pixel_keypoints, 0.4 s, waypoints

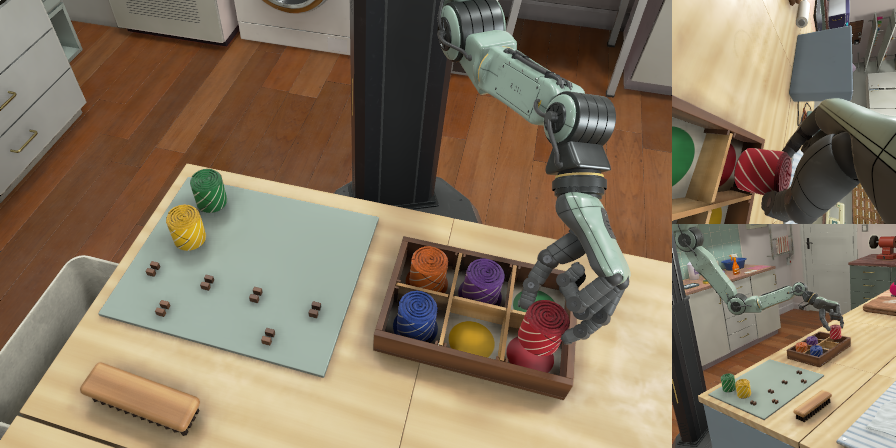R 289 124 787, -52 81 28, 64 58 -51, 32, tips 20 20 149, 19 89 150, 8 54 76, -14 52 68. Camera 801, -3 -65 -76

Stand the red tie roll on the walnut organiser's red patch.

R765540515698631509720658519t501516498i503485498m500500500r500500500
